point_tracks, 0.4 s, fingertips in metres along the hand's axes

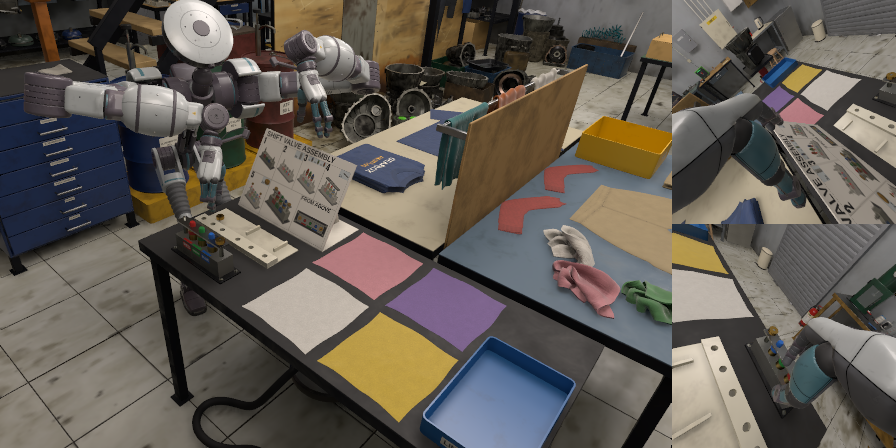R -371 -67 1514, -6 85 53, -9 52 -85, 24, tips 22 27 153, 22 89 154, 9 54 93. L -81 -325 1624, -5 84 53, -54 -47 69, 119, tips 22 14 152, 30 -130 154, 6 -130 154. Base. Camera 941, 5 -84 -53
0: (210.9, 165.6, 1.451)
1: (215.9, 197.9, 1.532)
2: (211.7, 204.8, 1.495)
3 thumb: (0.022, 0.027, 0.153)
4 index: (0.022, 0.089, 0.154)
5 middle: (0.009, 0.054, 0.093)
10: (311.2, 87.9, 1.560)
11: (299.8, 117.2, 1.673)
12: (321.3, 131.3, 1.576)
13 thumb: (0.022, 0.014, 0.152)
14 index: (0.030, -0.130, 0.154)
15 middle: (0.006, -0.130, 0.154)
base: (0.000, 0.000, 0.000)

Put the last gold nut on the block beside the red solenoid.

0: (211.1, 161.6, 1.480)
1: (214.2, 193.4, 1.562)
2: (214.2, 200.2, 1.526)
3 thumb: (0.021, 0.027, 0.153)
4 index: (0.022, 0.088, 0.154)
10: (311.2, 87.9, 1.560)
11: (299.8, 117.2, 1.672)
12: (321.3, 131.4, 1.576)
